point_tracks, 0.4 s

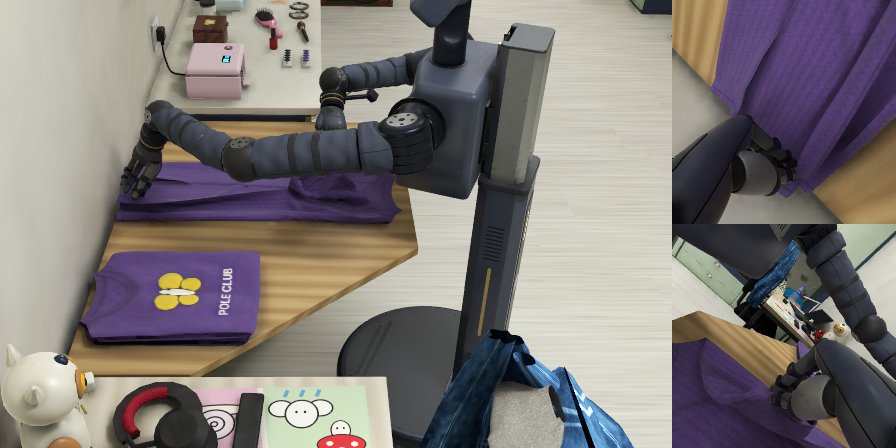R -3 -154 2023, -10 98 15, 7 16 -98, 0, tips 15 40 125, 22 50 126, 6 50 126, -12 47 121, -28 49 110. L -482 -70 1989, -46 89 0, 4 2 -100, 0, tips 15 -40 125, 22 -53 126, 4 -51 125, -12 -47 121, -28 -49 109. Base. Camera 1859, 2 -82 -57
0: (338.4, 111.6, 2.005)
1: (333.4, 160.2, 2.033)
2: (334.0, 160.9, 2.013)
3: (0.015, 0.040, 0.125)
4: (0.022, 0.050, 0.126)
5: (0.006, 0.050, 0.126)
6: (-0.012, 0.047, 0.121)
7: (-0.028, 0.049, 0.110)
10: (158.6, 150.0, 1.989)
11: (134.7, 193.9, 1.979)
12: (136.4, 194.0, 1.999)
13: (0.015, -0.040, 0.125)
14: (0.022, -0.053, 0.126)
15: (0.004, -0.051, 0.125)
16: (-0.012, -0.047, 0.121)
17: (-0.028, -0.049, 0.109)
base: (0.000, 0.000, 0.000)

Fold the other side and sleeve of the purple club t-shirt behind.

0: (338.4, 109.9, 1.944)
1: (333.1, 159.1, 1.982)
2: (333.4, 160.5, 1.963)
3: (0.020, 0.079, 0.104)
4: (0.018, 0.028, 0.115)
5: (0.005, 0.040, 0.120)
10: (154.4, 149.3, 1.962)
11: (133.1, 195.0, 1.962)
12: (134.8, 194.4, 1.982)
13: (0.020, -0.080, 0.104)
14: (0.019, -0.029, 0.115)
15: (0.005, -0.041, 0.120)
17: (-0.028, -0.050, 0.109)
